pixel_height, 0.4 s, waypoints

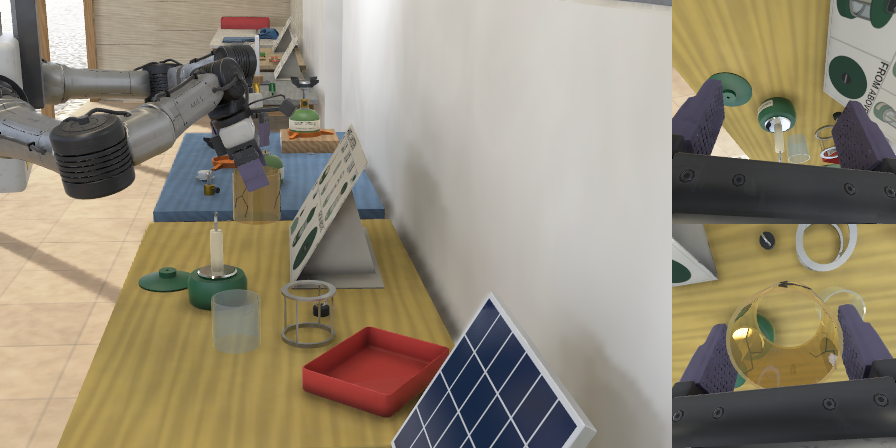R -135 363 1496, 37 93 4, 8 1 -100, 83. L -203 385 1894, 8 99 -14, 96 -11 -25, 94. Base. Camera 643, 0 29 96, 100 -1 0

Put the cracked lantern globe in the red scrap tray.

R305225222500521500494 L241141258 B500500500
